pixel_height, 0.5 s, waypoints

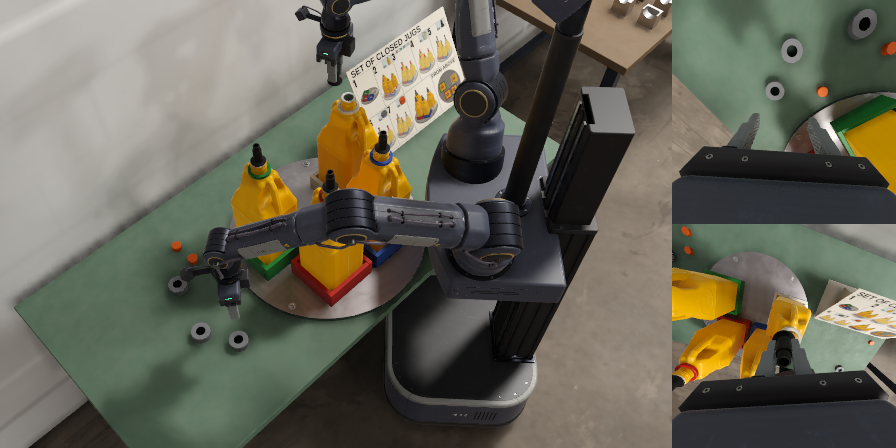R -6 1178 1293, 0 100 0, 40 0 92, 20. L -244 1458 823, 0 100 0, -10 0 100, 69. Base. Camera 1620, 0 81 58, 100 0 0

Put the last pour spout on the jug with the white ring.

R348068459500500499480 L234324085500500501500 B500500500
